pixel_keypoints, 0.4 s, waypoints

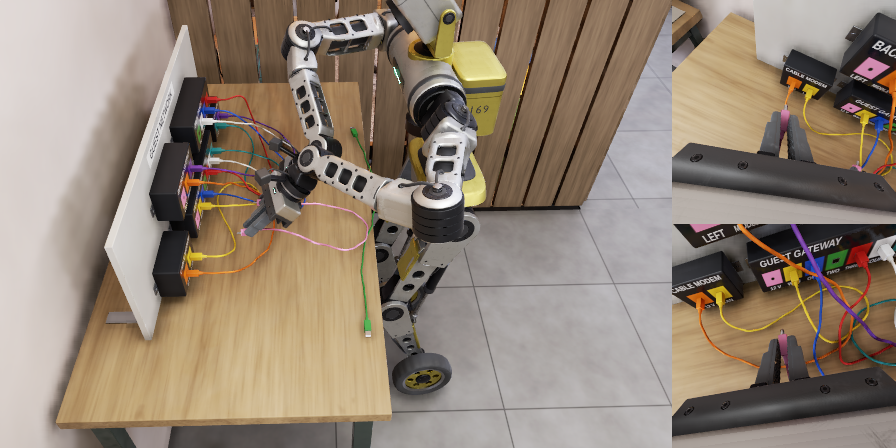R -172 -59 1363, -71 51 49, -1 -71 71, 11. L -180 7 1188, -69 61 39, -24 -70 68, 11. Base. Camera 1039, 0 -70 -72

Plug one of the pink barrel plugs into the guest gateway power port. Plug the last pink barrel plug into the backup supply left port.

R427446521395489523396481517 L447451494410494498409504504 B500500500
